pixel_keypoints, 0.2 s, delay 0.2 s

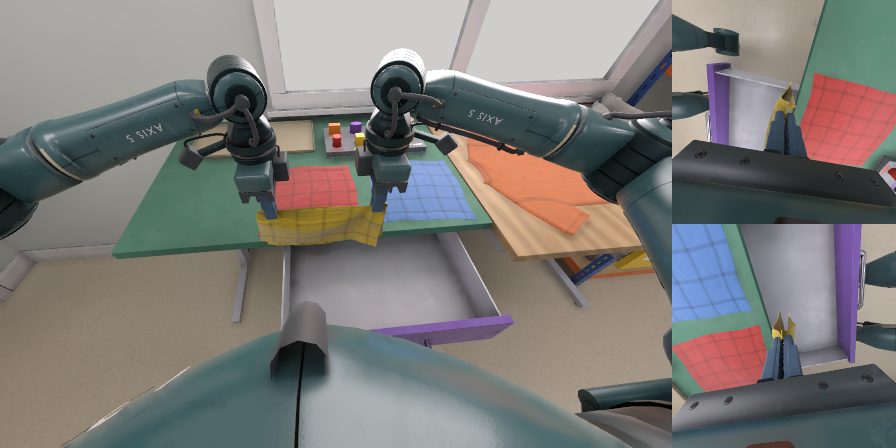R 77 -38 470, 0 66 75, 9 74 -66, 3. L -119 -25 460, 0 66 75, -10 -75 65, 3. Base. Head -6 49. Camera 1244, 0 -66 -75

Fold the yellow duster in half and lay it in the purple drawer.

R550391522539466521542482514 L423403525438479516437489524 B500500500
